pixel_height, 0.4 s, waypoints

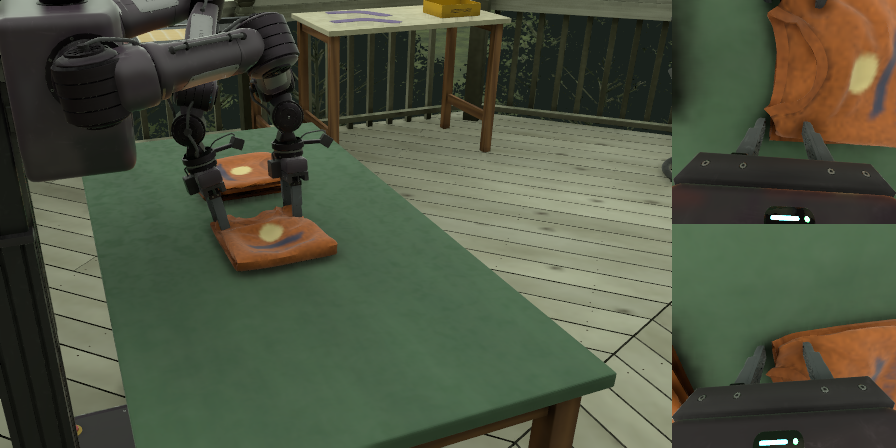R -95 643 1414, 5 99 -13, 39 -14 -91, 51. L -245 641 1350, 24 97 -5, 39 -14 -91, 51. Base. Camera 664, 0 43 90, 100 0 0

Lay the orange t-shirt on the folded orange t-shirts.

R292210014500500500500 L220222017500500500500 B500501500
